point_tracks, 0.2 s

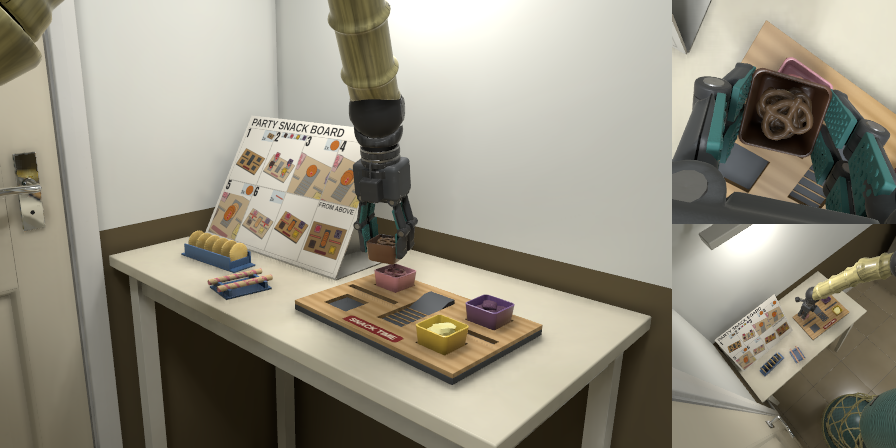R 87 28 1058, 10 89 45, 86 15 -49, 55. Base. Camera 417, 0 -96 -27
0: (381.0, 174.7, 1.004)
1: (366.4, 236.0, 1.076)
2: (405.7, 243.0, 1.039)
base: (0.000, 0.000, 0.000)

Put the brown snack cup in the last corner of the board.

0: (352.8, 183.2, 0.968)
1: (345.3, 246.4, 1.039)
2: (378.4, 255.3, 0.995)
